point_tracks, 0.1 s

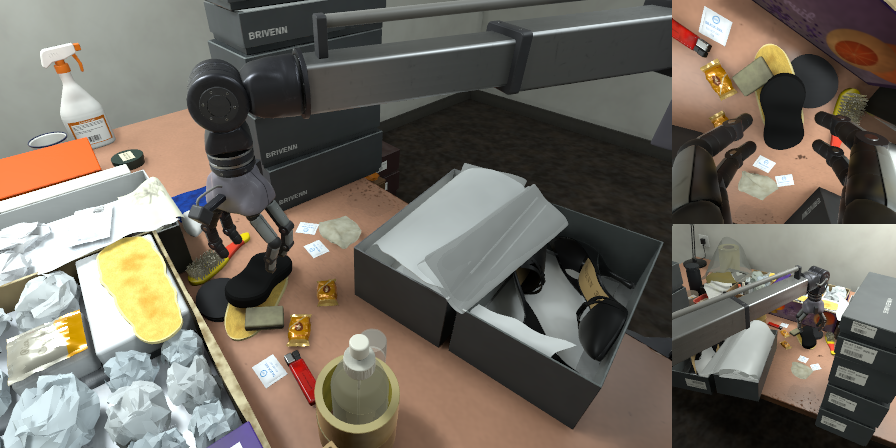R -131 41 623, 4 79 61, -92 -21 33, 69, tips 18 -43 147, 18 42 147, -18 42 147, -18 -42 147. Camera 494, -4 -79 -61
0: (237.0, 184.2, 0.550)
1: (276.1, 255.8, 0.608)
2: (228.1, 242.5, 0.638)
3: (0.018, -0.043, 0.147)
4: (0.018, 0.042, 0.147)
5: (-0.018, 0.042, 0.147)
6: (-0.018, -0.042, 0.147)

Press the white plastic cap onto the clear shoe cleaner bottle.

0: (236.0, 180.1, 0.546)
1: (275.4, 252.6, 0.604)
2: (227.3, 239.3, 0.634)
3: (0.018, -0.042, 0.147)
6: (-0.018, -0.042, 0.146)
